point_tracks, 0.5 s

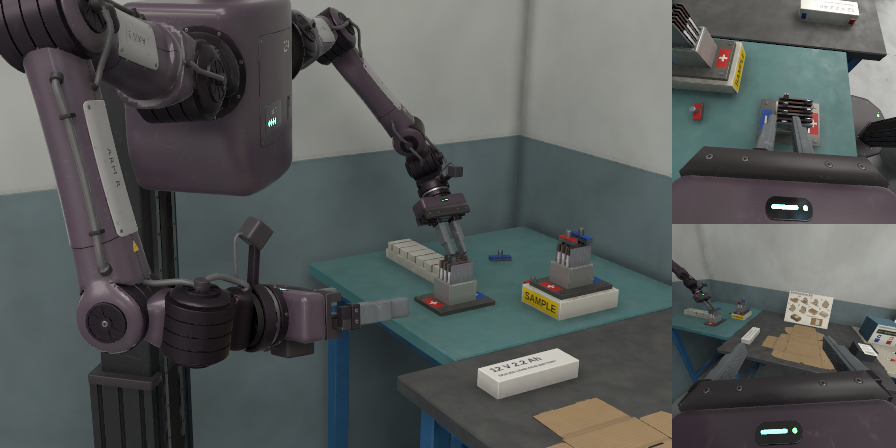R 27 87 1012, 77 -5 63, 63 3 -77, 110. L 255 55 1943, 30 90 -31, -88 13 -46, 21. Base. Camera 732, 1 -96 -29
0: (271.0, 313.5, 0.936)
1: (322.9, 296.2, 1.062)
2: (400.2, 307.2, 0.962)
10: (436.3, 198.3, 1.981)
11: (447.0, 250.3, 1.934)
12: (462.8, 247.6, 1.953)
base: (0.000, 0.000, 0.000)

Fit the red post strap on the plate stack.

0: (270.6, 313.6, 0.936)
1: (322.6, 296.3, 1.062)
2: (399.9, 307.2, 0.961)
10: (448.4, 184.6, 1.971)
11: (470.3, 235.0, 1.933)
12: (482.1, 230.4, 1.965)
